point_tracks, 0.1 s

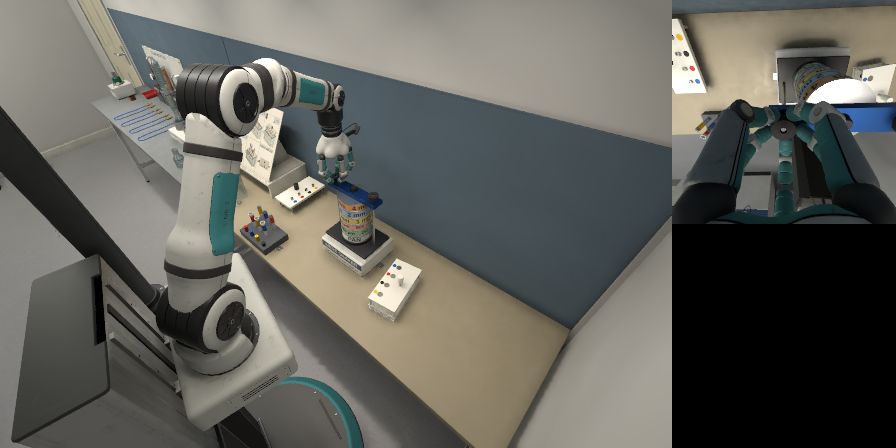R 1 -155 1014, 9 71 69, -19 70 -69, 29, tips 0 -22 146, 20 -9 147, 15 17 147, -12 20 147, -22 -7 147. Base. Camera 1696, -9 -72 -69
0: (332.0, 140.8, 0.931)
1: (336.9, 170.0, 1.031)
2: (333.9, 179.1, 0.997)
3: (0.000, -0.022, 0.146)
4: (0.020, -0.009, 0.147)
5: (0.015, 0.017, 0.147)
6: (-0.012, 0.020, 0.147)
7: (-0.022, -0.007, 0.147)
base: (0.000, 0.000, 0.000)

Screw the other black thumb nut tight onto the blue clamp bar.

0: (331.9, 140.9, 0.931)
1: (336.5, 170.1, 1.031)
2: (334.6, 179.3, 0.996)
3: (0.000, -0.023, 0.145)
4: (0.021, -0.008, 0.147)
5: (0.016, 0.018, 0.147)
6: (-0.013, 0.021, 0.147)
7: (-0.023, -0.007, 0.146)
